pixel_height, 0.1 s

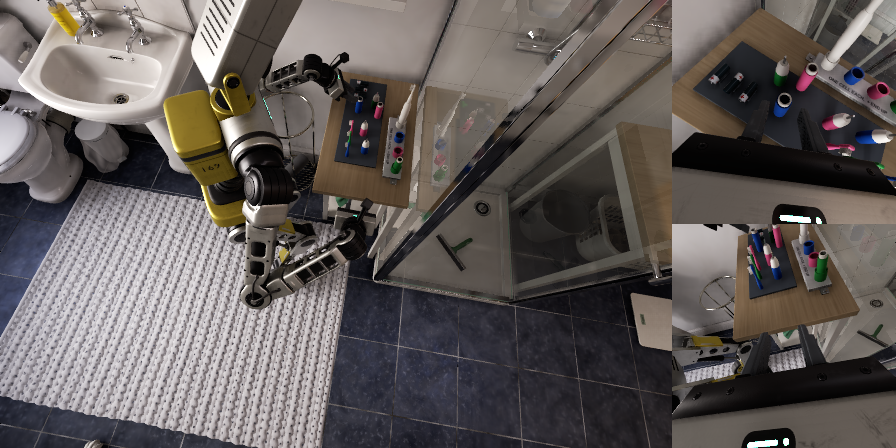R 108 838 393, 16 58 80, 98 0 -19, 39. L 108 873 867, 71 69 15, 21 0 -98, 41. Base. Camera 973, 5 93 37, 100 -5 0

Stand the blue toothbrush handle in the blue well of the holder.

R356204136 L356097080 B500500500
